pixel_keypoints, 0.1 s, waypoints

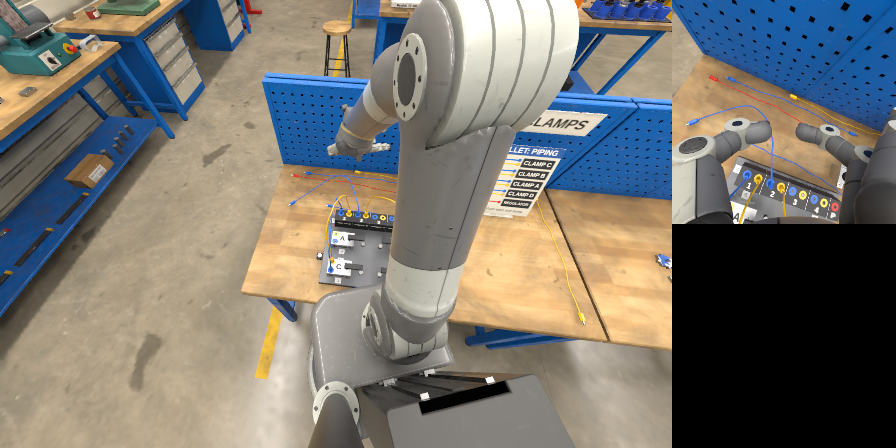R 53 -271 841, -1 -14 99, 97 -25 -3, 27, tips 0 -26 158, 30 125 157, 0 24 160, -30 125 156. Base. Camera 890, 0 -52 -85

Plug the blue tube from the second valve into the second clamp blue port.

R495371499490387501505384499t500500500i500500500m500500500r500500500 B500500500
